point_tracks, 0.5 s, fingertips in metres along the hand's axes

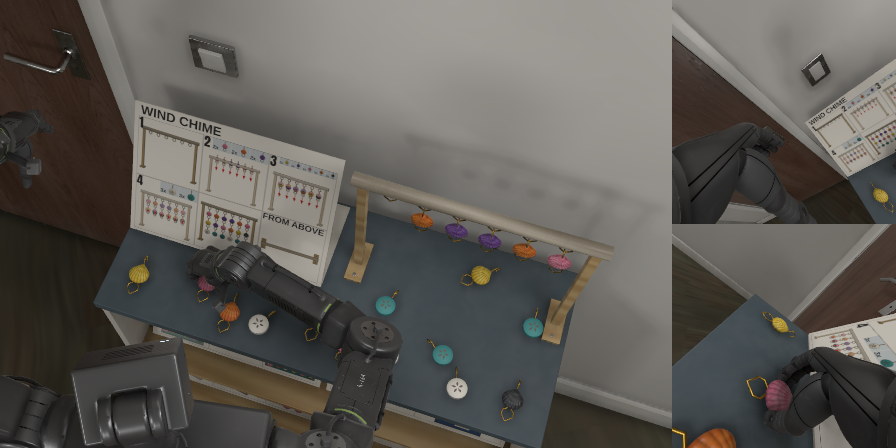R -258 117 1819, -1 44 90, -85 -48 23, 34, tips 13 17 104, 20 63 105, 5 63 105, -8 34 52, -17 33 48. L -469 -109 1414, 0 45 89, -15 88 -44, 81, tips 13 10 103, 18 -89 104, 3 -90 105, -11 -90 102, -24 -88 86. Base. Camera 2455, 0 -44 -90
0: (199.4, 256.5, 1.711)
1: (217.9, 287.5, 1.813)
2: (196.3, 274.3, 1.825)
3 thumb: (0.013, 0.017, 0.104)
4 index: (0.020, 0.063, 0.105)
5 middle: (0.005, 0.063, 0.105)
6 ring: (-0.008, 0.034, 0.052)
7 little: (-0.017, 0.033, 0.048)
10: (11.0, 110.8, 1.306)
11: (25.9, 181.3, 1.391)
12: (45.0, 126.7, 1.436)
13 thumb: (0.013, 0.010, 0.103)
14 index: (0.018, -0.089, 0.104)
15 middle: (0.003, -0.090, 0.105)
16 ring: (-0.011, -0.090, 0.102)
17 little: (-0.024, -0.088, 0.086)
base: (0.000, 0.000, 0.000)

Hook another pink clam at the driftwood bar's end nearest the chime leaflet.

0: (218.3, 256.9, 1.661)
1: (237.8, 273.8, 1.774)
2: (221.4, 264.0, 1.781)
3 thumb: (0.014, 0.032, 0.101)
4 index: (0.019, 0.054, 0.103)
5 middle: (0.005, 0.054, 0.103)
6 ring: (-0.008, 0.034, 0.049)
7 little: (-0.017, 0.034, 0.044)
10: (11.0, 110.9, 1.306)
11: (25.8, 181.3, 1.391)
12: (44.9, 126.8, 1.436)
